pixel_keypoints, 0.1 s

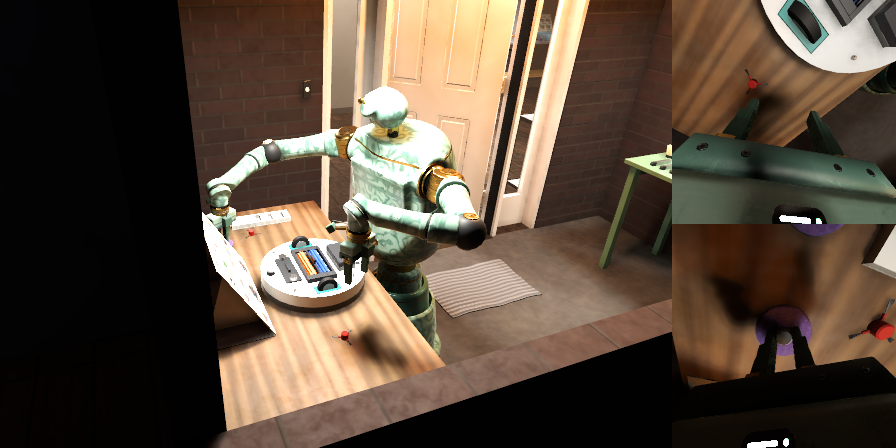R -428 63 1923, -3 87 49, 62 -37 69, 22. L 59 145 1481, -2 87 49, 62 -37 69, 68. Base. Camera 1022, 3 -87 -49

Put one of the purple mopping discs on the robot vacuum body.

R384479498383523500390519496 L524520500
